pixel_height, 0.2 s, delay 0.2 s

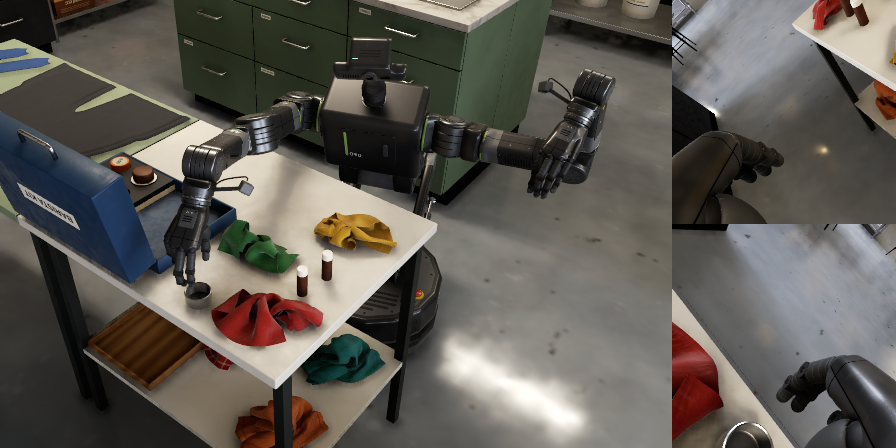R -263 952 1064, 0 100 0, -28 0 -96, 72, tips 15 4 124, 24 90 125, 6 90 125, -10 40 66, -21 39 59. L 503 840 1272, 0 100 0, 66 0 75, 96, tips 15 12 123, 21 -106 124, 4 -106 125, -13 -107 122, -28 -104 102. Base. Camera 1044, 2 61 79, 100 -3 0

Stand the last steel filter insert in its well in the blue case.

R196273076498500501501t500500500i500500500m500500500r500500500l500500500 L545178204 B500500500
